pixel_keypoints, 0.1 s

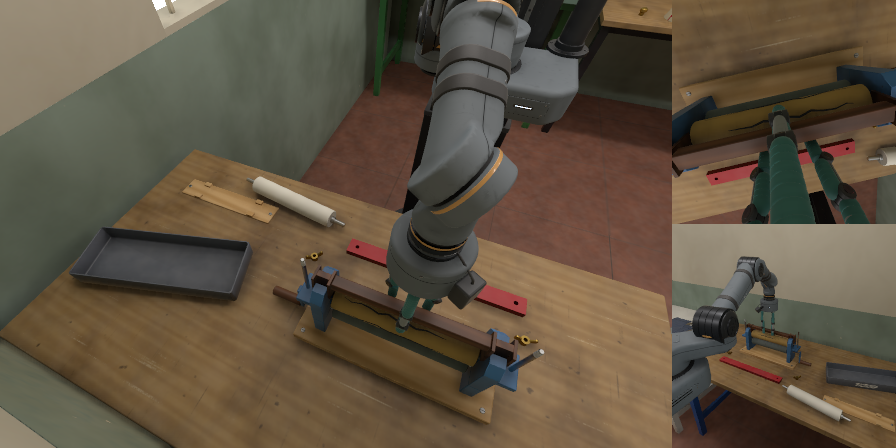R 118 137 526, 2 61 79, -99 10 -5, 54. Base. Camera 690, -2 -60 -80

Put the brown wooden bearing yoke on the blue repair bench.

R583571508580622504559625508 B500500500
